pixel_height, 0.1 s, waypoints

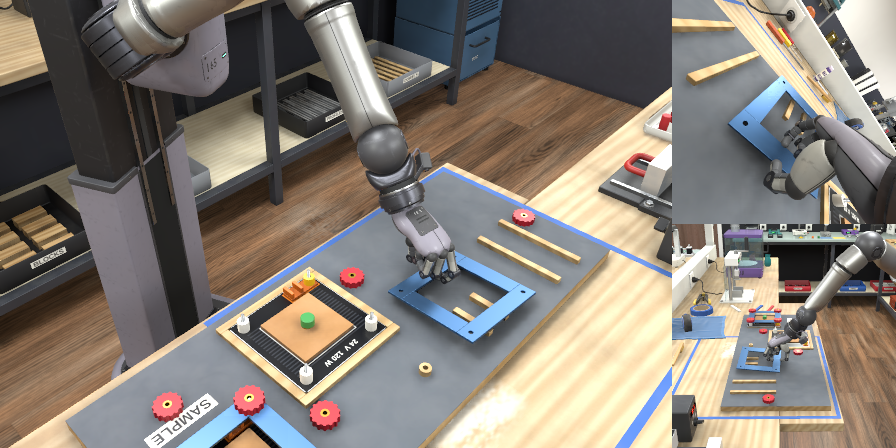R 134 635 691, 0 100 -1, 62 -1 -78, 11, tips 14 22 91, 17 54 92, 5 37 53, -8 36 47. Camera 660, 0 61 79, 100 0 0

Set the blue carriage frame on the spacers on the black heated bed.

R429266044501500501489t503514494i500487493m500500500r500500500
